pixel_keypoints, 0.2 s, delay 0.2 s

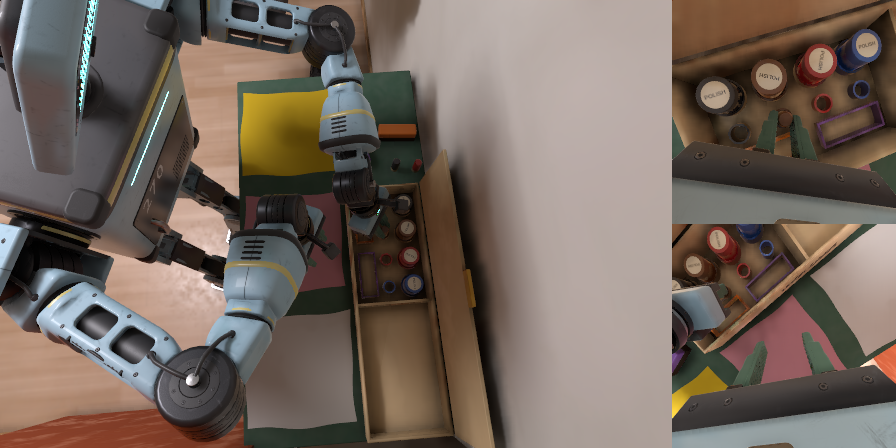R -43 56 904, 24 35 91, -37 90 -25, 50. L 114 12 1023, 38 43 82, -45 86 -24, 19. Base. Camera 1039, 0 -27 -96

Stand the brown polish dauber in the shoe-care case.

R462509500 L530473503543514504547499502 B500500500
